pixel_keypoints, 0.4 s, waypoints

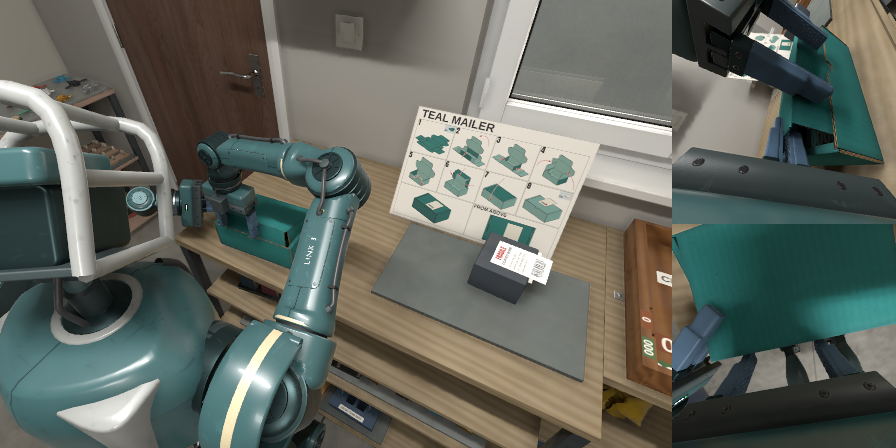R -233 6 865, 2 74 68, 89 30 -34, 80. L -265 -49 928, 97 2 25, -13 89 45, 5. Base. Camera 701, -2 -73 -69

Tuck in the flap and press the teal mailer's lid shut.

R404413488397468490431486489 L346470501396476500396469503 B500500500
